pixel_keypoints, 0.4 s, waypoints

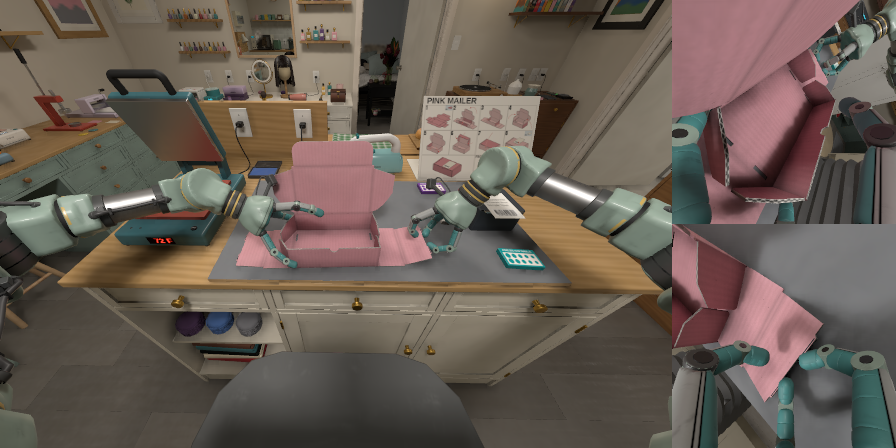R 222 41 586, -50 66 56, 87 36 34, 34, tips 0 -26 133, 20 15 132, -20 14 133. L -81 19 553, 84 37 39, 54 -59 -60, 142, tips 0 75 147, 71 -41 144, -73 -38 144. Base. Head 1 41. Camera 1310, 0 -75 -66

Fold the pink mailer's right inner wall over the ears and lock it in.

R618476506566503463580526495t500494500i515498502m486502501 L420485509481485515455536498t500500500i440500499m561497499 B500500500
